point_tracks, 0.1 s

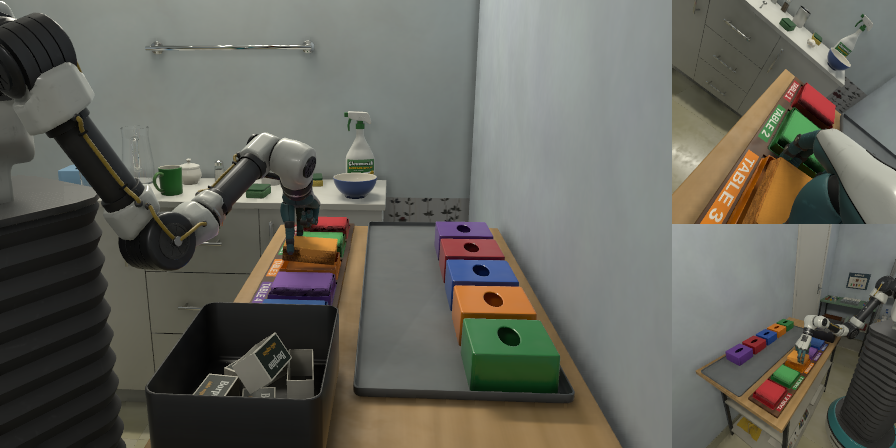R -93 37 1365, -2 96 27, 6 -27 96, 73, tips 15 0 124, 23 88 125, 6 89 125, -10 43 56, -22 41 51. Base. Camera 486, -1 -96 -28
0: (292.3, 186.0, 1.332)
1: (289.3, 246.8, 1.320)
2: (294.6, 234.0, 1.410)
3: (0.015, 0.000, 0.124)
4: (0.023, 0.088, 0.125)
5: (0.006, 0.089, 0.125)
6: (-0.010, 0.043, 0.056)
7: (-0.022, 0.041, 0.051)
base: (0.000, 0.000, 0.000)

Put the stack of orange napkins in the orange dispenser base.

0: (292.1, 187.8, 1.332)
1: (289.6, 247.6, 1.327)
2: (294.1, 236.7, 1.403)
3: (0.015, 0.013, 0.125)
4: (0.024, 0.082, 0.125)
5: (0.006, 0.083, 0.125)
6: (-0.010, 0.044, 0.056)
7: (-0.021, 0.041, 0.051)
